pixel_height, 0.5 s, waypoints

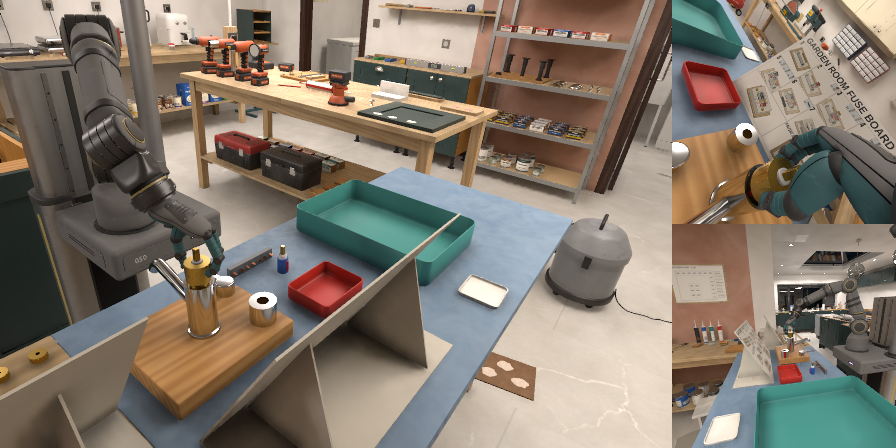R -197 389 561, -1 100 -1, 96 1 -27, 32, tips 13 17 104, 21 61 105, 6 62 105. Base. Camera 560, 3 47 88, 100 -6 0

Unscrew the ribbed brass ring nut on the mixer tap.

R197264172502366499486t501513498i498492499m499492499
